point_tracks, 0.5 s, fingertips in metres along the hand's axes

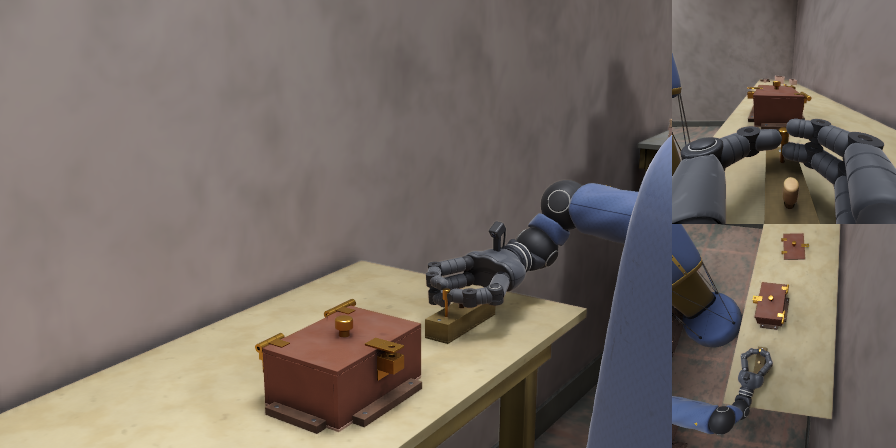R 178 118 1416, -72 28 -64, -69 -17 70, 3, tips 0 -15 158, 15 12 160, -15 9 159. Base. Camera 562, -2 -96 -26
0: (488.2, 271.8, 1.493)
1: (449.2, 296.6, 1.408)
2: (438.4, 293.4, 1.424)
3 thumb: (0.000, -0.015, 0.158)
4 index: (0.015, 0.012, 0.160)
5 middle: (-0.015, 0.009, 0.159)
base: (0.000, 0.000, 0.000)

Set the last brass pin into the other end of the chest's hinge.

0: (488.7, 258.0, 1.486)
1: (448.8, 281.9, 1.402)
2: (439.3, 279.2, 1.416)
3 thumb: (0.000, -0.009, 0.154)
4 index: (0.015, 0.005, 0.156)
5 middle: (-0.015, 0.004, 0.157)
